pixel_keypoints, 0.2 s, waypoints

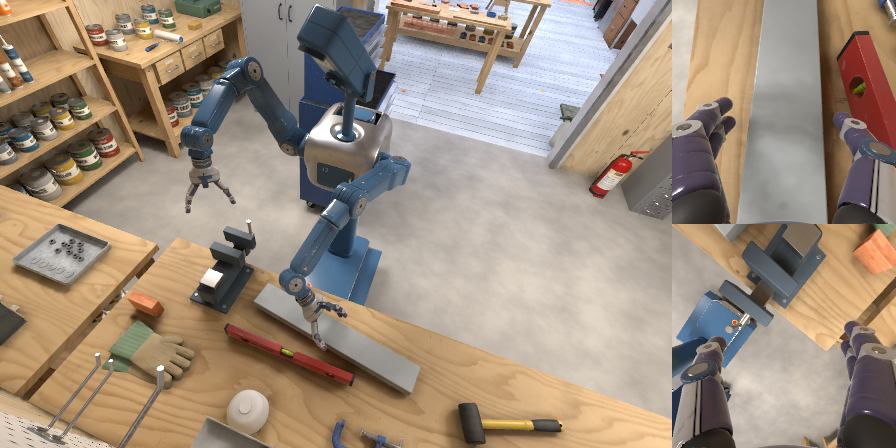R -433 -70 1111, -6 81 59, -92 19 -35, 126, tips 0 -75 146, 12 74 147, -12 74 147. L -11 354 1081, 53 75 39, -47 64 -60, 112, tips 0 65 145, 12 -64 147, -12 -64 147. Camera 1098, 7 -65 -75

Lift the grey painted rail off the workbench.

R368422499 L476624515485686512505634516t500500500i500500500m500500500
